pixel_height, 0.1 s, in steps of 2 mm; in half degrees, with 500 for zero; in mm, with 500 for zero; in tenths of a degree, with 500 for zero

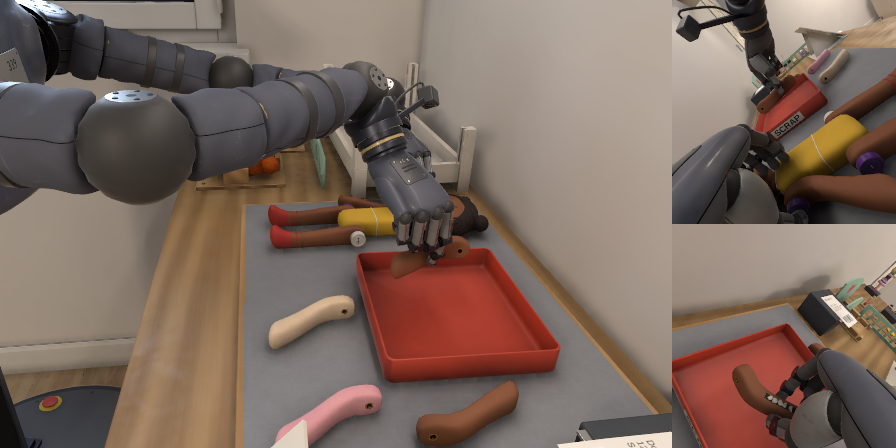R 121 354 610, 8 99 6, 58 0 -82, 6, tips 17 32 124, 18 60 126, 7 45 63, -10 43 56, -22 41 51. L 116 395 847, 9 93 -36, -14 37 92, 55, tips 15 -12 124, 21 -82 126, 4 -82 125, -13 -82 121, -27 -85 109. Base. Camera 1217, 1 46 89, 100 -2 0

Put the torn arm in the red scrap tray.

R422263424500500500494t503521492i501479491m500500500r500499500l500500500 L397206408502500501498t500500500i500502500m500502500r499500500l500500501 B500500500
